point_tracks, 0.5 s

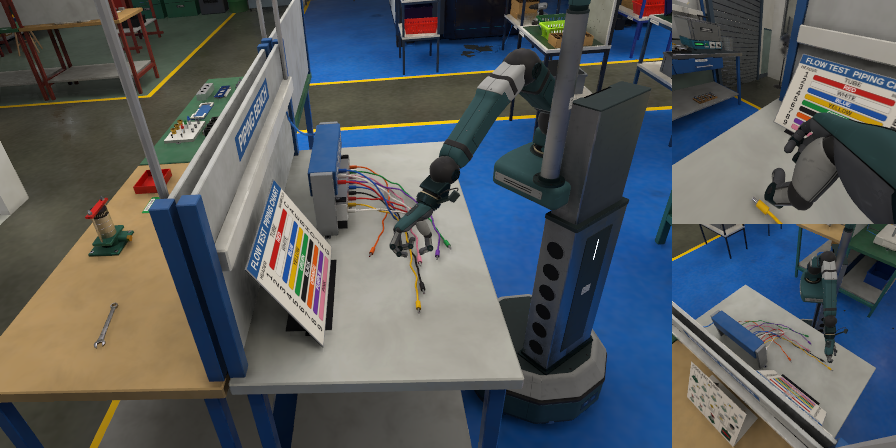R 200 86 1273, 15 98 9, -99 16 -4, 16, tips 17 25 107, 17 69 107, 6 43 74. Base. Camera 964, -9 -83 -55
0: (406.3, 210.3, 1.262)
1: (419.6, 255.2, 1.273)
2: (405.9, 257.4, 1.272)
3: (0.017, 0.025, 0.107)
4: (0.017, 0.069, 0.107)
5: (0.006, 0.043, 0.074)
base: (0.000, 0.000, 0.000)

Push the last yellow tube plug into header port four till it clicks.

0: (410.3, 247.7, 1.316)
1: (423.0, 290.5, 1.328)
2: (409.9, 292.7, 1.325)
3: (0.016, 0.025, 0.106)
4: (0.017, 0.070, 0.108)
5: (0.006, 0.044, 0.073)
